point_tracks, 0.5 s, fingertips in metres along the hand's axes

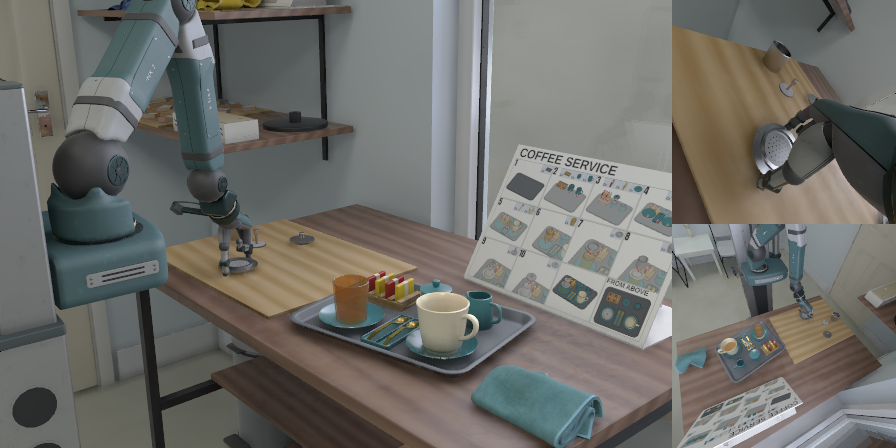R -213 84 1679, 3 95 30, 42 -28 86, 55, tips 15 -1 124, 15 95 125, 6 44 69. Base. Camera 586, -2 -96 -29
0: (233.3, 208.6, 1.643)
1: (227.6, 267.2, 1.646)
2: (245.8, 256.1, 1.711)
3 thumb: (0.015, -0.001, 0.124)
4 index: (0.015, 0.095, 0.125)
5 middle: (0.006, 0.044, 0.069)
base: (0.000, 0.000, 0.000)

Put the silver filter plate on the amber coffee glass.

0: (234.0, 188.8, 1.629)
1: (230.1, 246.9, 1.639)
2: (245.0, 238.5, 1.691)
3 thumb: (0.015, 0.009, 0.125)
4 index: (0.015, 0.086, 0.126)
5 middle: (0.006, 0.044, 0.064)
